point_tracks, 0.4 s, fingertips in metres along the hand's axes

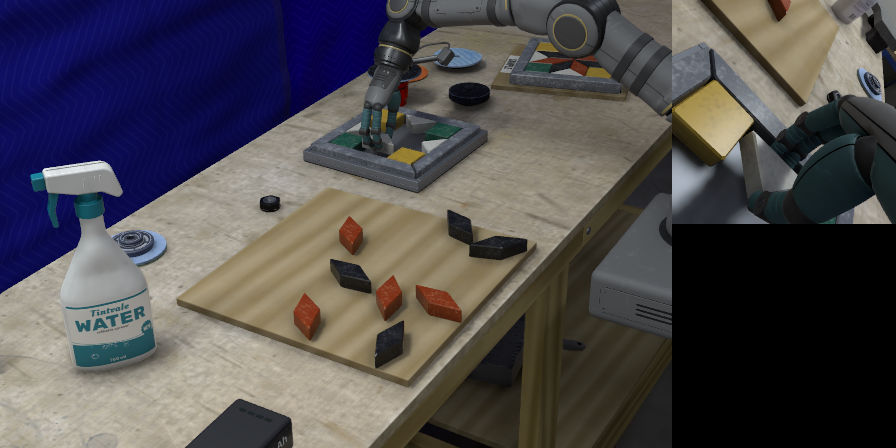R 76 -144 1800, 3 87 50, -58 42 -70, 27, tips 13 19 104, 20 59 105, 5 59 105. Base. Camera 802, -4 -87 -49
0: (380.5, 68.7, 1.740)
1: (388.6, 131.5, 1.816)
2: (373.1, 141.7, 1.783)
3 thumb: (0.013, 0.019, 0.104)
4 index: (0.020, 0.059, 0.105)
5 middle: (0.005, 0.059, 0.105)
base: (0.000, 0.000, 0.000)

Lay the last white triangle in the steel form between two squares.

0: (380.7, 75.3, 1.746)
1: (386.3, 139.2, 1.817)
2: (375.7, 146.2, 1.794)
3 thumb: (0.014, 0.031, 0.102)
4 index: (0.019, 0.052, 0.104)
5 middle: (0.005, 0.053, 0.103)
